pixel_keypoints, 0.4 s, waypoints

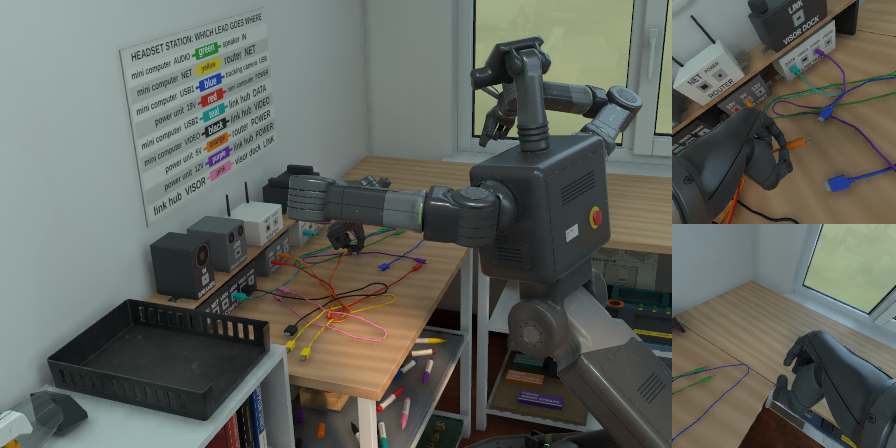R 395 -214 2148, -35 83 43, 20 -38 90, 6, tips 17 32 107, 18 62 108, 7 43 74, -10 40 66, -21 39 60. L 40 71 2054, 20 84 51, 84 13 -53, 0, tips 17 -37 106, 19 -52 107, 6 -45 63, -10 -43 56, -22 -42 51. Base. Camera 907, -6 -92 -38

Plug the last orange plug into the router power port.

R662323500642385498643379502t500499500i500500500m500500500r500500500l500500500 L496470492510525497500526494t503485491i503513491m500501501r500500500l500500500
